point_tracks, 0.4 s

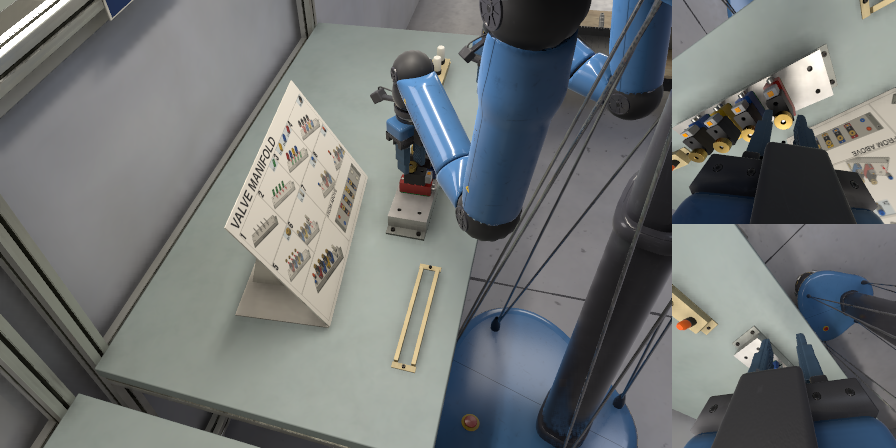R 356 -307 1350, 8 67 73, 70 48 -52, 35. L 160 -131 1242, 9 67 73, -82 47 -33, 33. Base. Camera 953, -9 -68 -73
0: (495.8, 43.2, 1.262)
1: (479.7, 85.6, 1.364)
2: (499.8, 94.4, 1.335)
10: (410.8, 115.4, 1.154)
11: (400.7, 166.5, 1.233)
12: (419.8, 155.8, 1.251)
base: (0.000, 0.000, 0.000)

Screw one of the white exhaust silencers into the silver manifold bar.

0: (481.1, 33.4, 1.310)
1: (463.7, 79.5, 1.402)
2: (489.0, 79.2, 1.394)
10: (397.2, 122.3, 1.107)
11: (391.6, 177.2, 1.180)
12: (403.4, 161.5, 1.209)
